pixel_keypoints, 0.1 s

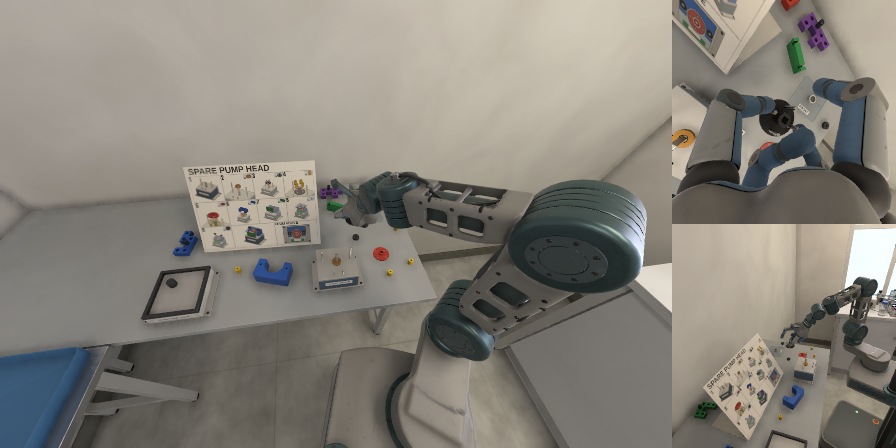R 60 -33 722, -12 12 99, 98 -17 14, 43, tips 0 -30 157, 62 0 158, 0 32 161, 23 0 98. Base. Head 12 49. Camera 1544, 0 -66 -75

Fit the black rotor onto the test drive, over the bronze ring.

R518491428503502442519498438t500506498i500500500m500490497r500500500 B500500500 E500500
